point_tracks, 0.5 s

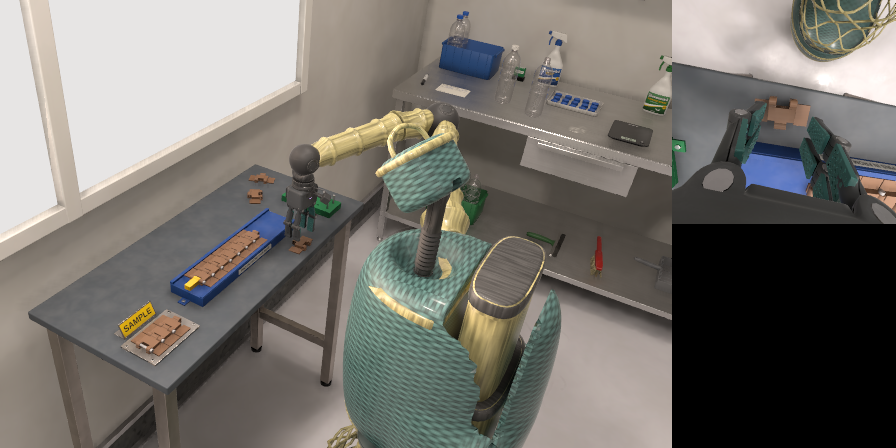R -107 14 1849, -9 83 55, -57 41 -71, 56. Base. Camera 1100, 9 -83 -55
0: (301.3, 193.0, 1.784)
1: (306.6, 222.4, 1.877)
2: (290.9, 233.1, 1.822)
base: (0.000, 0.000, 0.000)

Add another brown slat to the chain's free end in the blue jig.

0: (303.1, 194.3, 1.790)
1: (306.6, 222.9, 1.885)
2: (294.3, 235.0, 1.826)
